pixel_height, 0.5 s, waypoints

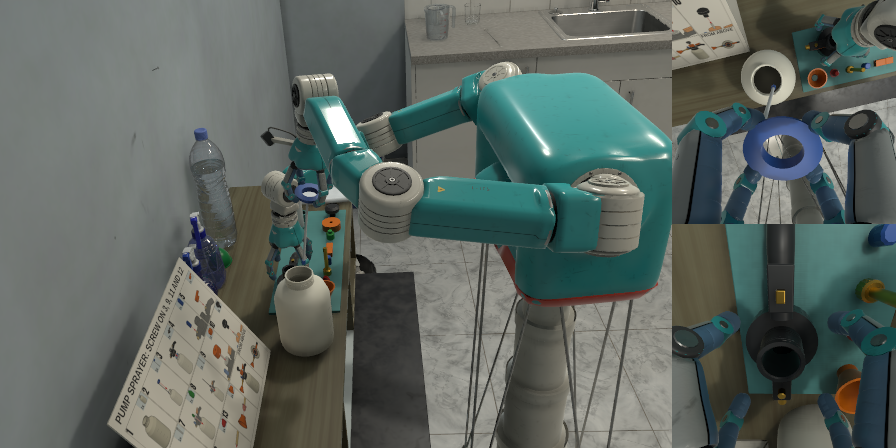R -182 906 1270, -1 100 -1, 67 0 -74, 92, tips 0 -52 123, 52 0 123, 0 53 123, -52 0 123. L -101 616 1102, -15 99 9, -49 -15 86, 45, tips 0 28 122, 29 0 122, 0 -30 122, -29 0 122. Base. Camera 981, -4 53 85, 100 8 0

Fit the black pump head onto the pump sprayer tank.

R290271055500500500501t500500500i500500500m500500500r500500500 L301203349499500498485t500488495i481498493m502522491r518498494 B500500500
